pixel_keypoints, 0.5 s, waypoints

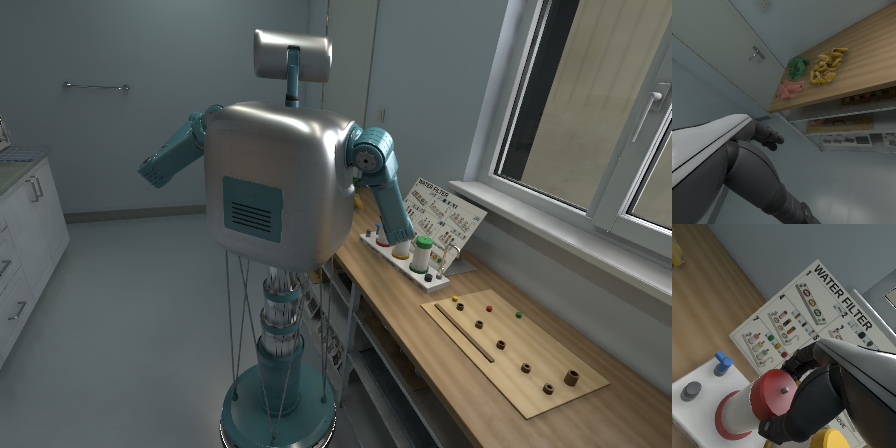R 224 -24 1462, -9 90 42, 80 -19 57, 53, tips 13 12 124, 23 81 126, 6 78 125. L -478 -250 1495, -8 90 43, -38 37 -85, 96, tips 15 12 123, 21 -106 124, 4 -106 125. Base. Camera 741, 8 -90 -43

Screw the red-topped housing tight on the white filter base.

R555449501544487520558491483t505514499i500496500m500494499 L387370501380417501397408501 B500500500
